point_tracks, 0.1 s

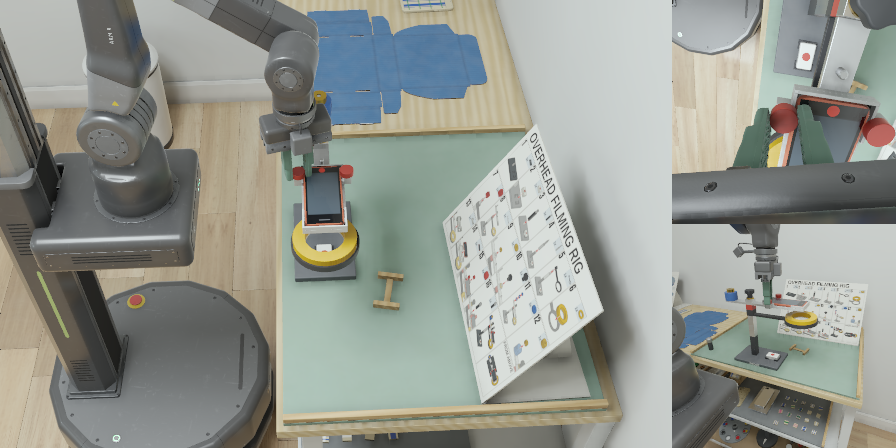R -65 -93 1412, 1 66 75, 95 -23 19, 23. Base. Camera 1285, -1 -66 -75
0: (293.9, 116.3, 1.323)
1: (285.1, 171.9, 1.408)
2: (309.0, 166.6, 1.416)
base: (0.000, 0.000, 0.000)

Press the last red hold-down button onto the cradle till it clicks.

0: (294.1, 115.7, 1.321)
1: (280.5, 172.5, 1.405)
2: (313.9, 165.1, 1.417)
